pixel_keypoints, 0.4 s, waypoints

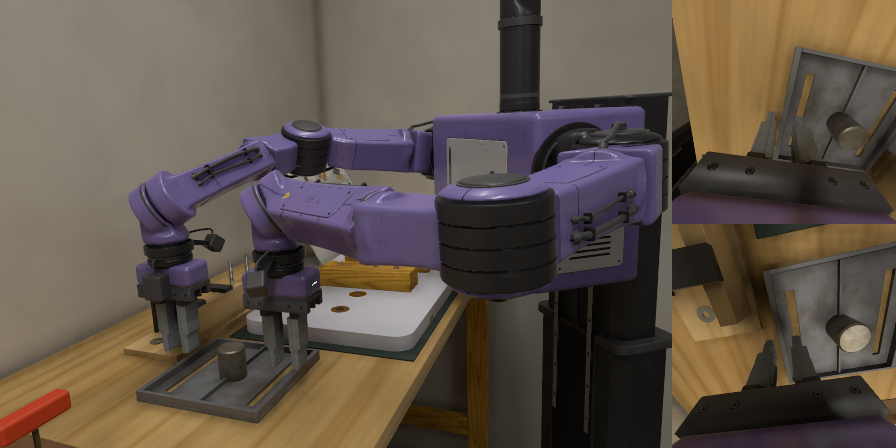R -231 175 818, 7 98 19, 92 1 -39, 24. L -66 181 749, 6 98 20, -92 -2 39, 24. Base. Camera 363, -6 -98 -20

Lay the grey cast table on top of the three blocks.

R335584508334697508357701508 L445600510438720510467726510 B500500500
